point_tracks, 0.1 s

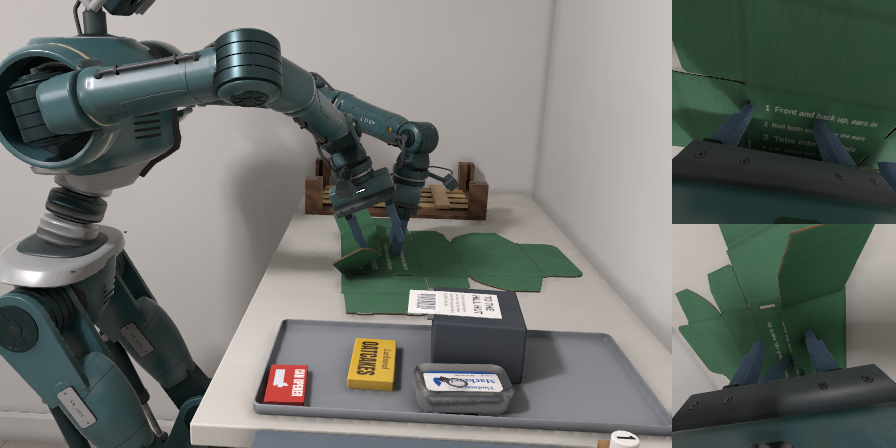R 82 30 1185, 37 89 28, -93 34 13, 56. L 118 34 1303, -17 94 29, -7 28 -96, 84. Base. Camera 410, 2 -96 -28
0: (356.8, 179.3, 1.152)
1: (400.9, 232.5, 1.180)
2: (360.9, 247.0, 1.190)
10: (407.2, 182.0, 1.269)
11: (395.2, 248.7, 1.254)
12: (394.3, 232.5, 1.353)
base: (0.000, 0.000, 0.000)

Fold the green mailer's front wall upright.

0: (361.6, 189.2, 1.158)
1: (405.2, 242.9, 1.182)
2: (365.6, 256.8, 1.193)
10: (408.1, 189.1, 1.273)
11: (394.6, 255.4, 1.258)
12: (394.0, 238.8, 1.358)
